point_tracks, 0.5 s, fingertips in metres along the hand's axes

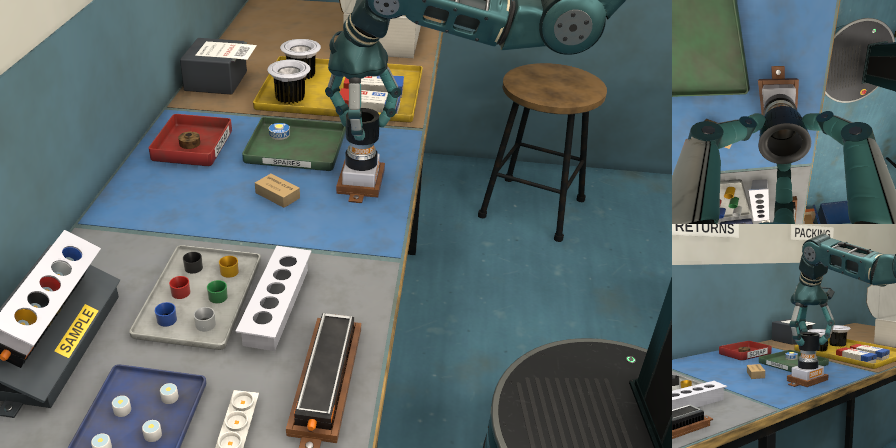R 45 -170 1291, 8 85 53, 76 29 -58, 50, tips 0 -33 152, 28 16 151, -29 17 152. Base. Camera 736, 0 -81 -59
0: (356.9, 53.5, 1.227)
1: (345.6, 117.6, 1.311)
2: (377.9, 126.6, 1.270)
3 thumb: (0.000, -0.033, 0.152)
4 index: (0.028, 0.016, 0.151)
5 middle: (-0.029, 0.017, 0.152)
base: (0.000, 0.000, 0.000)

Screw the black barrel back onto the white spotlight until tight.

0: (356.7, 69.2, 1.243)
1: (348.8, 132.5, 1.323)
2: (374.0, 139.9, 1.291)
3 thumb: (0.000, -0.019, 0.146)
4 index: (0.010, 0.006, 0.144)
5 middle: (-0.010, 0.004, 0.144)
